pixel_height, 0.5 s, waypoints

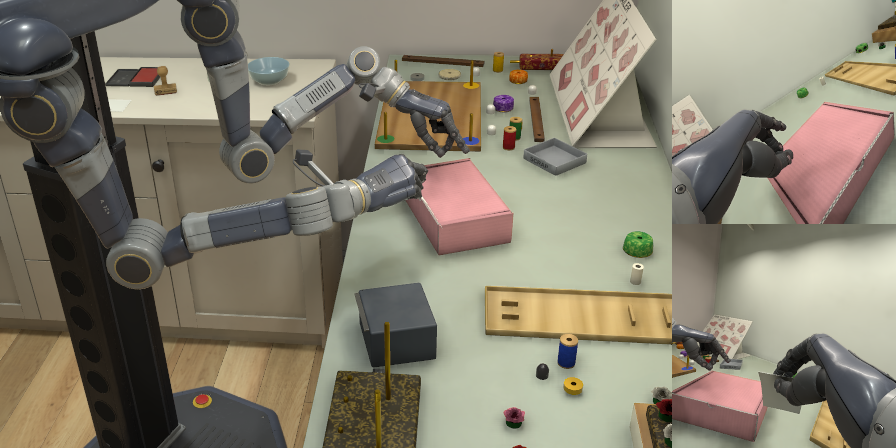R 95 776 1343, 44 61 66, 76 -64 8, 0, tips 15 41 123, 23 52 124, 6 54 124, -10 43 56, -22 42 51. L 177 852 1597, 25 93 -25, -92 31 23, 11, tips 18 -47 122, 24 -100 126, 6 -48 123, -10 -41 61, -22 -40 55. Base. Camera 978, -2 54 84, 100 4 0

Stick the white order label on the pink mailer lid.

R440152205502501502500t500505498i500496499m500496498r500500500l500500500 L454170079501496500503t498503500i500499500m501498501r500500500l501501500 B500500500
